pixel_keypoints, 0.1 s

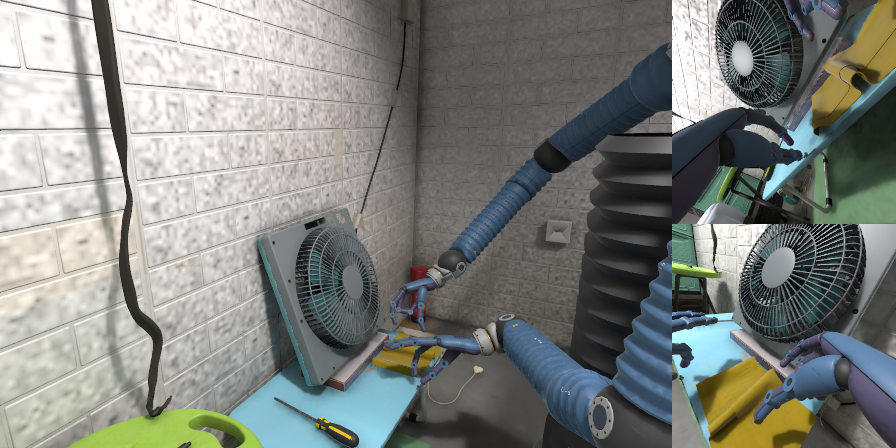R 215 291 1174, -23 91 -33, -97 -22 8, 46, tips 15 -2 143, 15 84 142, 7 35 81, -9 32 71. L 226 385 994, -55 83 -1, 82 55 -16, 60, tips 23 -46 145, 23 -72 143, 4 -169 121, -17 -160 115. Camera 915, -1 -97 -24

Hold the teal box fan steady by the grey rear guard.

R579588500584652500560643500t500500500i500500500m500499500r500500500 L616674500606750498575719500t500505500i500500500m500500500r500500500
